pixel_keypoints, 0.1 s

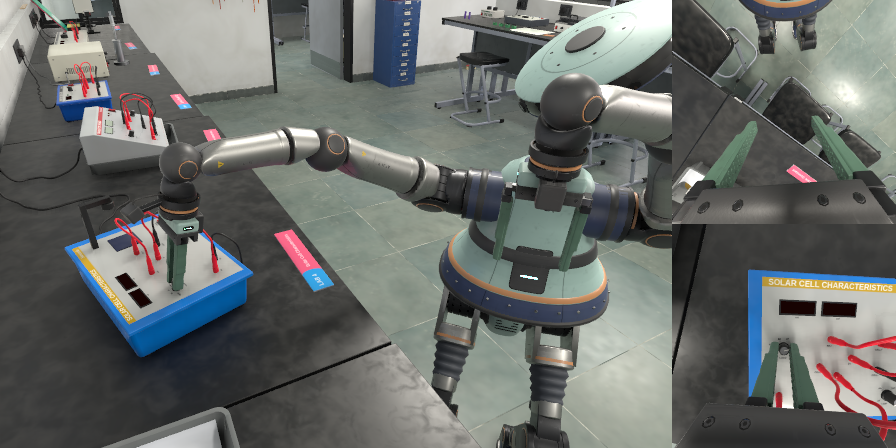R -297 103 860, -19 89 42, -63 -44 64, 15. L 286 47 682, 1 85 52, 95 16 -28, 80. Camera 647, -1 -85 -52

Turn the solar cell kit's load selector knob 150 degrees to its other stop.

R343496499347596490334569510 L711437500
